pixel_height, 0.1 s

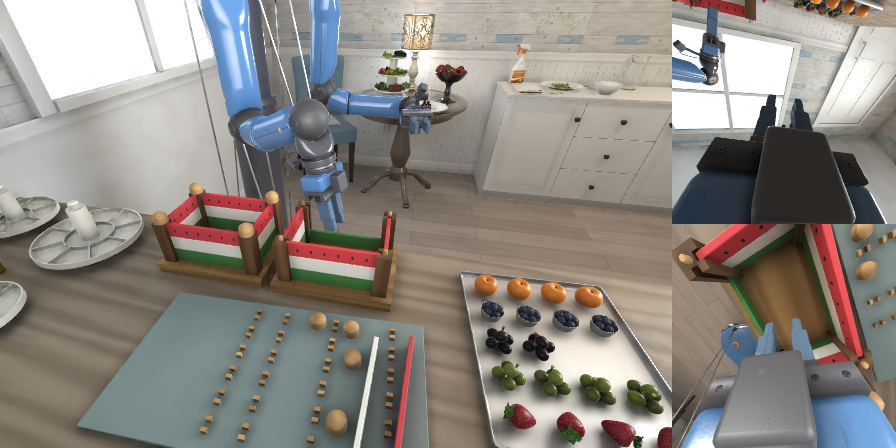R -8 403 590, 20 97 -11, -47 0 -88, 24. L 254 317 954, -2 0 -100, 100 0 -2, 24. Base. Camera 539, 0 57 82, 100 1 0

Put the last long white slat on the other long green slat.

R336224147499518499500 L421127222 B500500500
